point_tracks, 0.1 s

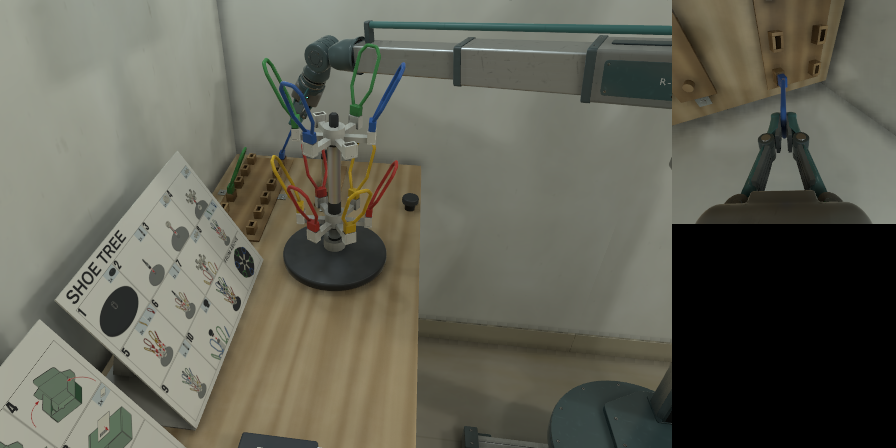R -108 -279 1415, -35 54 77, -91 -40 -13, 5. Base. Camera 749, -1 -81 -59
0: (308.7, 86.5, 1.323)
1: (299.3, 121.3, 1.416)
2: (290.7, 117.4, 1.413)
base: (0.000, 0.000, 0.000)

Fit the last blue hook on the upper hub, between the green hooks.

0: (308.7, 85.7, 1.321)
1: (298.4, 120.3, 1.415)
2: (291.5, 117.1, 1.412)
